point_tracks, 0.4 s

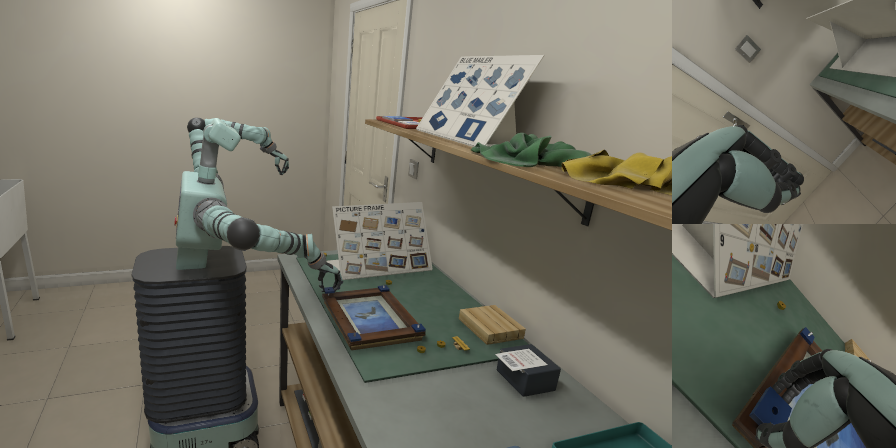R -24 229 1586, -5 94 33, 95 -6 31, 29, tips 12 16 104, 21 58 105, 5 58 105. L -261 -247 2145, -4 94 33, -96 5 -27, 0, tips 11 -35 103, 20 -40 105, 5 -43 105. Base. Camera 1635, 5 -94 -33
0: (329.8, 256.3, 1.547)
1: (321.8, 288.0, 1.579)
2: (334.9, 286.6, 1.594)
3: (0.012, 0.016, 0.104)
4: (0.021, 0.058, 0.105)
5: (0.005, 0.058, 0.105)
10: (280.9, 146.8, 2.106)
11: (278.7, 171.8, 2.143)
12: (282.8, 171.7, 2.148)
13: (0.011, -0.035, 0.103)
14: (0.020, -0.040, 0.105)
15: (0.005, -0.043, 0.105)
base: (0.000, 0.000, 0.000)

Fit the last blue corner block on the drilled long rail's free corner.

0: (329.8, 256.9, 1.547)
1: (323.7, 288.3, 1.582)
2: (332.9, 287.3, 1.592)
3: (0.014, 0.028, 0.102)
4: (0.019, 0.052, 0.103)
5: (0.005, 0.050, 0.102)
10: (280.9, 146.8, 2.106)
11: (278.7, 171.8, 2.142)
12: (282.9, 171.7, 2.148)
13: (0.012, -0.039, 0.103)
14: (0.020, -0.041, 0.105)
15: (0.006, -0.041, 0.104)
